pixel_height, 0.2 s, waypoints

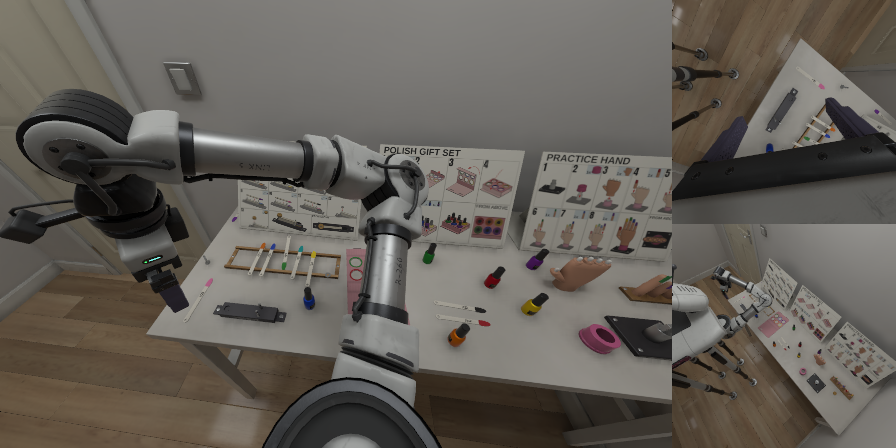R -268 296 211, -21 98 5, -63 -18 75, 110. Base. Camera 545, 0 67 74, 100 0 0

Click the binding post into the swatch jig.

R171265230507523507476
